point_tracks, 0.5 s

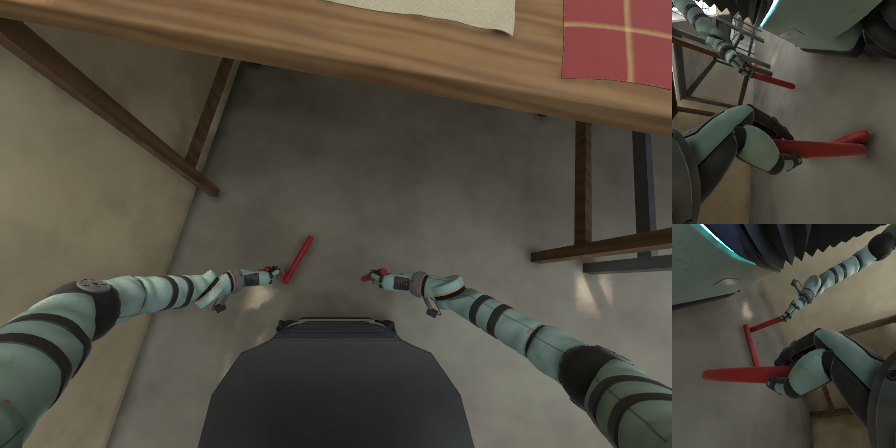R 128 148 787, -27 -13 96, -96 -3 -27, 16, tips 13 24 104, 18 52 105, 3 54 105. L -204 144 832, 11 -16 98, -99 0 11, 17, tips 13 -23 104, 18 -53 106, 4 -52 105. Base. Head 0 46. Camera 1015, 0 -23 -97
0: (399.6, 289.0, 0.673)
1: (384.8, 274.0, 0.792)
2: (373.4, 274.2, 0.782)
3: (0.013, 0.024, 0.104)
4: (0.018, 0.052, 0.105)
5: (0.003, 0.054, 0.105)
10: (252.4, 285.0, 0.715)
11: (262.7, 270.0, 0.834)
12: (274.3, 270.2, 0.830)
13: (0.013, -0.023, 0.104)
14: (0.018, -0.053, 0.106)
15: (0.004, -0.052, 0.105)
base: (0.000, 0.000, 0.000)
head: (0.001, 0.799)

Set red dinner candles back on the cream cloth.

0: (399.7, 289.0, 0.673)
1: (382.5, 274.1, 0.790)
2: (375.9, 274.2, 0.784)
3: (0.015, 0.038, 0.100)
4: (0.017, 0.046, 0.103)
5: (0.004, 0.048, 0.102)
10: (263.4, 291.7, 0.711)
11: (276.8, 276.3, 0.830)
12: (283.7, 277.2, 0.826)
13: (0.014, -0.038, 0.100)
14: (0.017, -0.043, 0.102)
15: (0.004, -0.048, 0.104)
